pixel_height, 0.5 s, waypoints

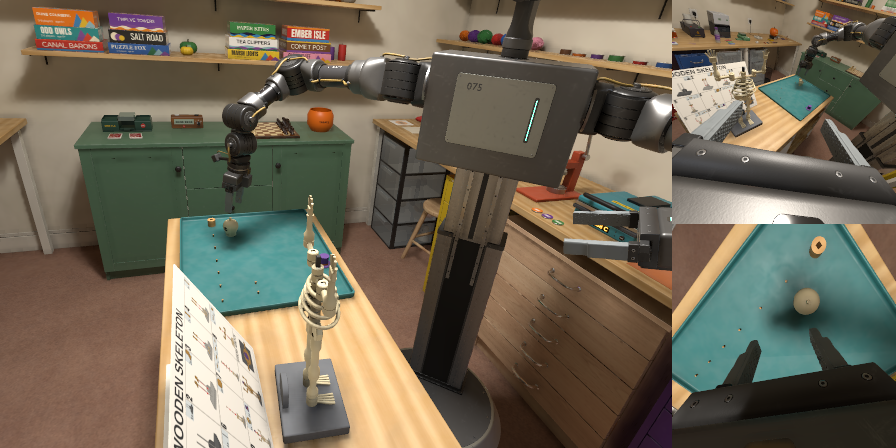R -292 569 1212, -15 99 3, 21 0 98, 68. L 384 259 538, -80 28 54, 56 0 83, 110. Base. Camera 726, 3 45 89, 100 -8 0

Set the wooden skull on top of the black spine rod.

R229208107501528503500 L577230467 B500500500
